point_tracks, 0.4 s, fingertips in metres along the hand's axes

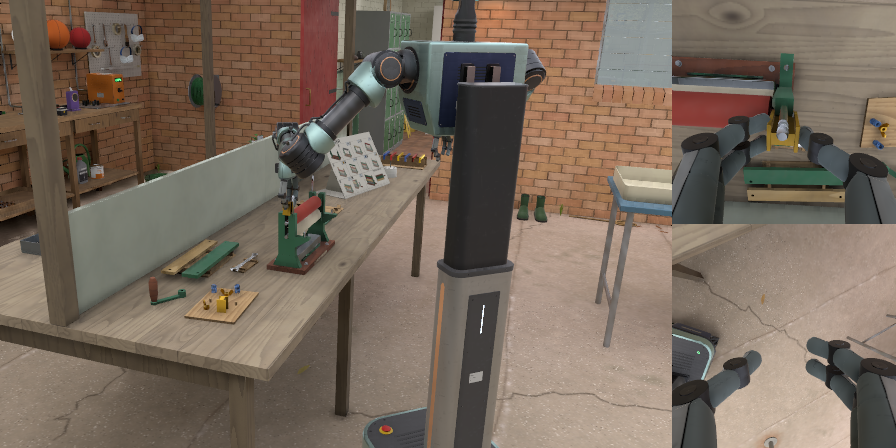R 429 -282 2479, 13 86 49, 62 -46 64, 42, tips 0 -30 145, 12 29 146, -12 28 146. L -159 -68 2022, -2 95 32, -31 30 -90, 23, tips 0 19 145, 12 -21 146, -12 -21 146. Base. Camera 800, 3 -95 -31
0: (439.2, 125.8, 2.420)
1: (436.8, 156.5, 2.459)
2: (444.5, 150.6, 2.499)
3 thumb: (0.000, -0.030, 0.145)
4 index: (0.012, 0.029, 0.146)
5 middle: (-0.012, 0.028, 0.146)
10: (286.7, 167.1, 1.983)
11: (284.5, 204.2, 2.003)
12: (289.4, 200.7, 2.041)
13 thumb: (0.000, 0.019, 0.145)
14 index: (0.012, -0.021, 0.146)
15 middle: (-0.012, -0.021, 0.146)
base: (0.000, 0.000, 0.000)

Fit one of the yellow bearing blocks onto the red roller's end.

0: (439.2, 125.8, 2.420)
1: (436.7, 156.5, 2.459)
2: (444.5, 150.6, 2.499)
5 middle: (-0.012, 0.029, 0.146)
10: (286.5, 173.4, 1.990)
11: (285.2, 209.7, 2.016)
12: (288.4, 207.3, 2.041)
13 thumb: (0.000, -0.001, 0.136)
14 index: (0.012, -0.004, 0.141)
15 middle: (-0.012, -0.004, 0.141)
